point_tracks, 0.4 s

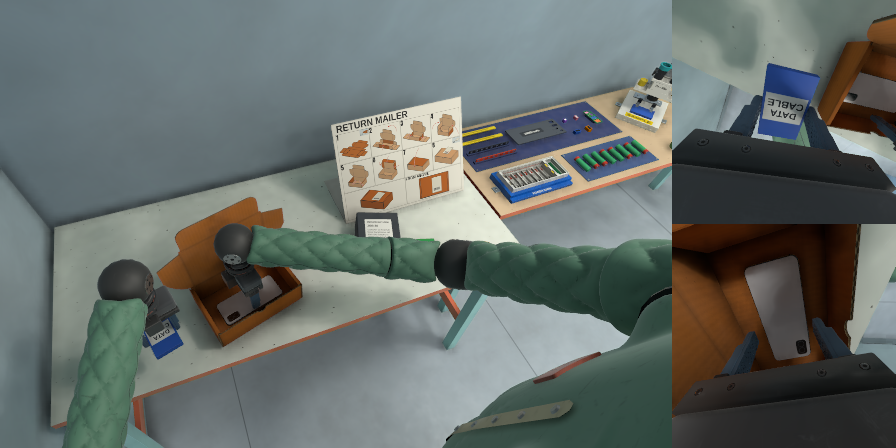R -226 171 1071, -4 62 79, 60 64 -48, 76. L -381 235 913, -4 62 79, 80 -45 39, 59. Base. Camera 1007, 4 -62 -78
0: (239.6, 264.8, 0.977)
1: (237.1, 277.0, 1.094)
2: (255.8, 304.1, 1.048)
10: (141.2, 305.7, 0.818)
11: (176.4, 321.5, 0.928)
12: (141.4, 341.6, 0.897)
base: (0.000, 0.000, 0.000)

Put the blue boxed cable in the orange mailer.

0: (260.6, 244.9, 0.945)
1: (254.9, 262.0, 1.058)
2: (276.6, 284.9, 1.020)
10: (161.0, 294.3, 0.841)
11: (192.6, 311.2, 0.950)
12: (159.7, 330.1, 0.920)
base: (0.000, 0.000, -0.001)
